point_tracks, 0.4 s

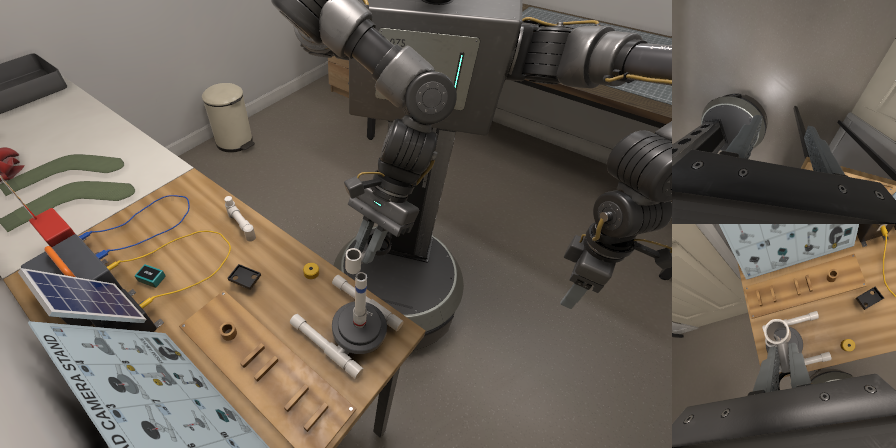R 51 52 724, -31 85 42, -72 -50 48, 14. L 451 122 749, 3 68 73, -59 60 -54, 60. Base. Camera 1587, -2 -68 -73
0: (387.1, 193.9, 0.673)
1: (370.0, 256.8, 0.715)
2: (356.0, 246.7, 0.732)
10: (602.6, 247.4, 0.661)
11: (567.1, 302.6, 0.727)
12: (578.2, 273.3, 0.771)
base: (0.000, 0.000, 0.000)

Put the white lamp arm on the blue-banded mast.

0: (394.6, 196.9, 0.669)
1: (375.2, 258.5, 0.713)
2: (366.5, 252.8, 0.723)
10: (602.3, 247.5, 0.661)
11: (566.7, 302.7, 0.727)
12: (577.9, 273.4, 0.771)
